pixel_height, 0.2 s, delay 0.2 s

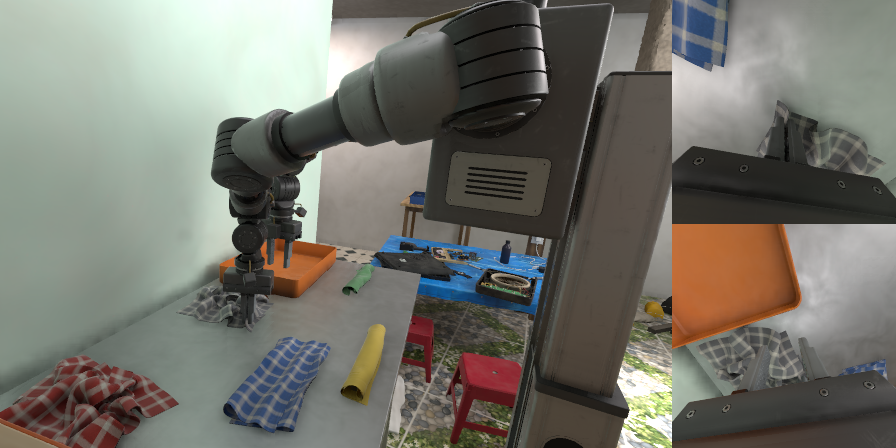R -134 331 960, 0 100 0, 93 0 -38, 41. L -181 428 809, 0 100 1, -100 0 0, 2. Base. Camera 452, 2 21 98, 100 -8 0

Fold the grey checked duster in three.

R278261121 L242317033500506500498 B500500500
